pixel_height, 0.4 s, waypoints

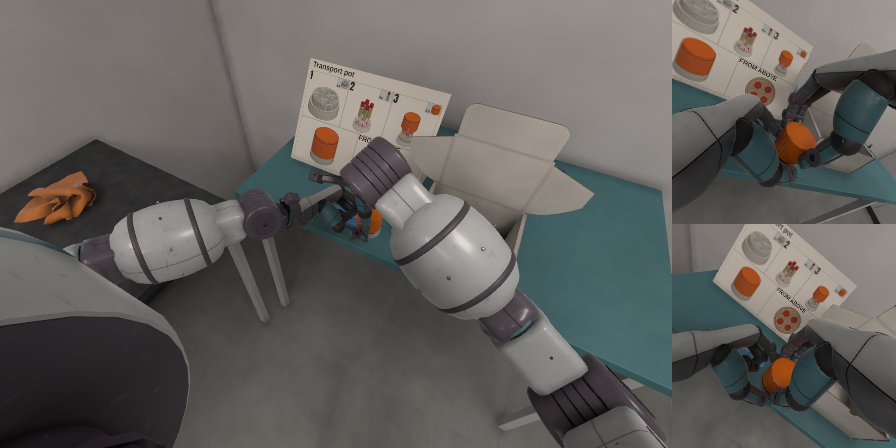R 78 542 478, 0 100 0, 34 1 94, 49, tips 21 23 153, 34 92 155, 9 92 154. L 69 584 482, 83 48 -27, -30 -2 -95, 32, tips 22 -21 153, 22 -92 154, 9 -56 78. Base. Head 29 50. Camera 674, 0 77 64, 100 0 0

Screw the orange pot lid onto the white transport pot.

R369213132500545498485t505535491i498481496m500484495 L363224088501469501485t503464491i506534490m500500500 B500500500
